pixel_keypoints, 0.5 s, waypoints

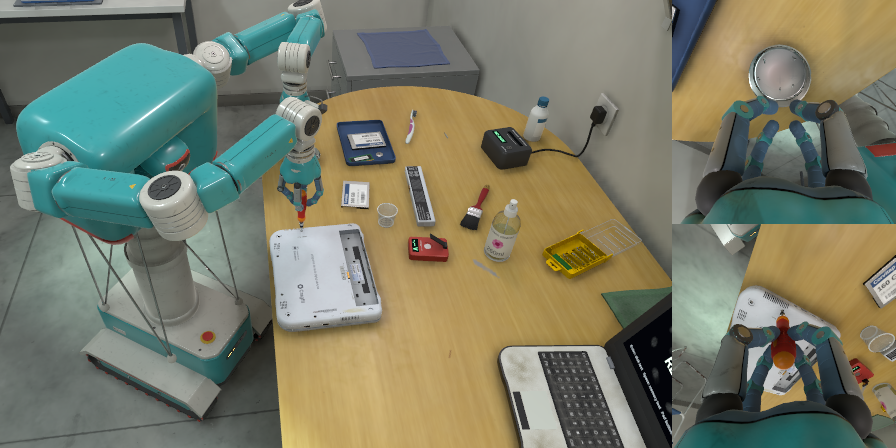R -76 -51 1198, -2 71 71, 99 11 -8, 17, tips 0 -15 122, 14 0 122, 0 15 122, -16 0 122. L -106 -245 1451, -3 72 70, 15 69 -71, 22, tips 0 18 123, 18 0 123, 0 -17 123, -18 0 123. Base. Camera 1674, 3 -72 -69

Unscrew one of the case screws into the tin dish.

R463401501461469494467460508t500531475i461504464m501460462r540504462 L458303500460368502459356498t500499500i500500500m500500500r500500500 B500500500
